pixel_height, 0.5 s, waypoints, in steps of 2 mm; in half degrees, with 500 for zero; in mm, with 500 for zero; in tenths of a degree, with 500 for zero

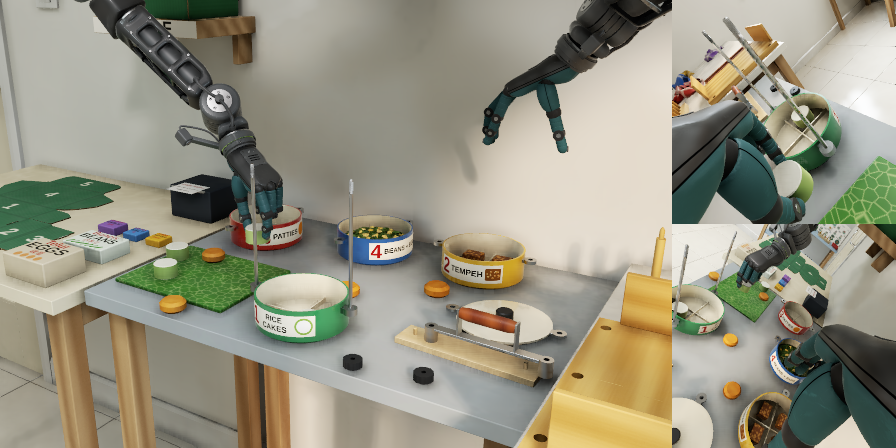R 296 252 1127, 0 100 0, -85 0 52, 96, tips 15 -12 123, 21 106 124, 4 106 125, -13 107 122. L -134 417 1178, 5 100 -5, -65 7 75, 21, tips 15 -21 124, 15 -71 125, 6 -43 69, -10 -41 60. Base. Camera 1294, 0 33 95, 100 0 0

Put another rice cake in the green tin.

R524140521t500500500 L314248433500551500485t501495500i500504499m500500501r500500500 B500500500
